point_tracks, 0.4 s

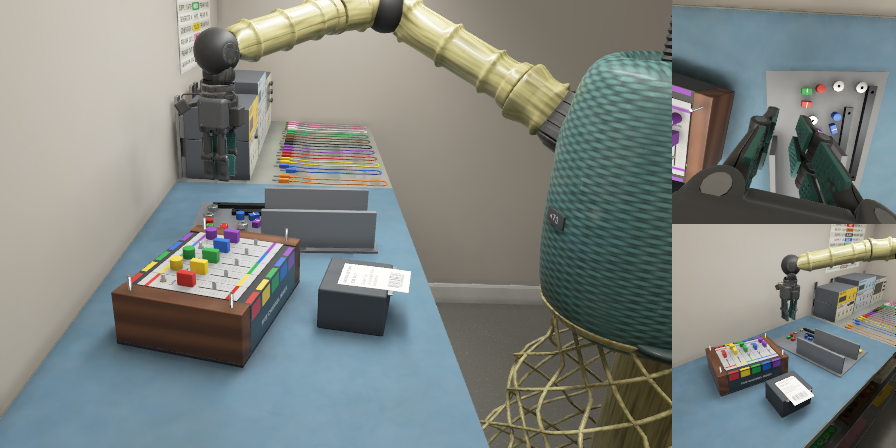R -236 -112 1156, -5 93 38, 22 -36 91, 25. Base. Camera 511, 4 -92 -38
0: (217.6, 109.1, 1.111)
1: (214.8, 171.1, 1.135)
2: (223.7, 165.1, 1.177)
base: (0.000, 0.000, 0.000)

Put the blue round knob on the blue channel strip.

0: (228.3, 117.9, 1.213)
1: (225.6, 174.6, 1.237)
2: (233.4, 168.9, 1.278)
